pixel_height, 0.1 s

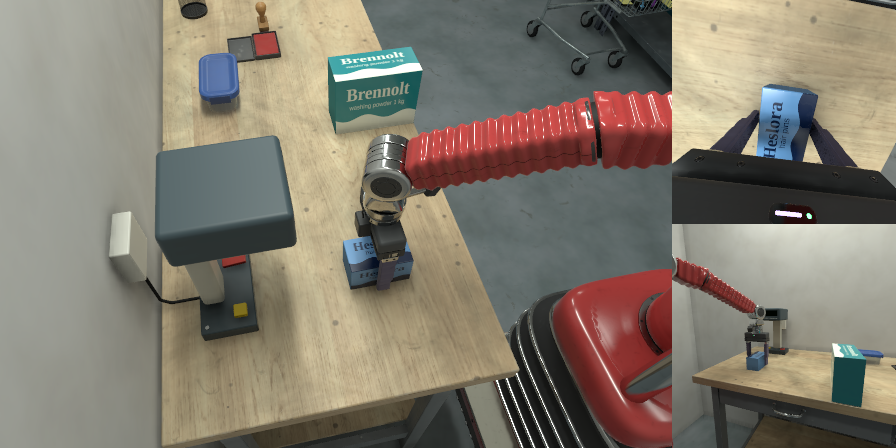R 78 808 479, 0 100 0, 21 0 -98, 91. Camera 837, 0 82 58, 100 0 0

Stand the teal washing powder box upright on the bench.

R376258040
